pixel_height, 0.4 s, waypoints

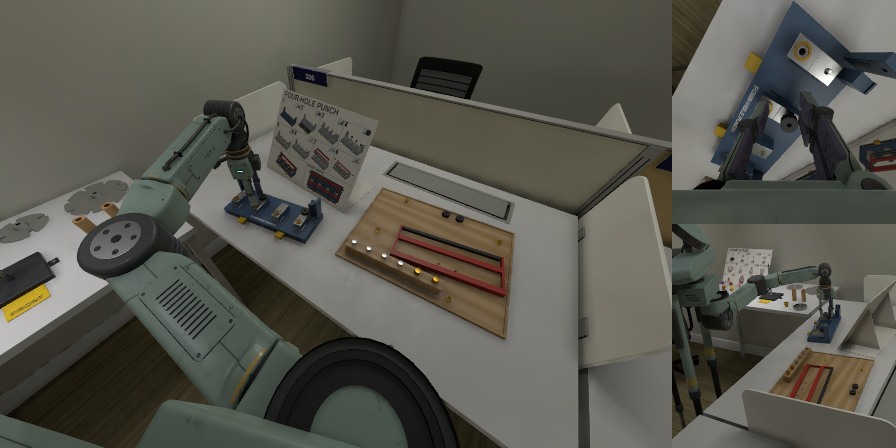R -261 469 545, 0 100 0, -13 0 99, 39. Base. Head 12 48. Camera 544, 0 74 67, 100 0 0

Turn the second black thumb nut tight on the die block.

R267193074500500500499 B500500500
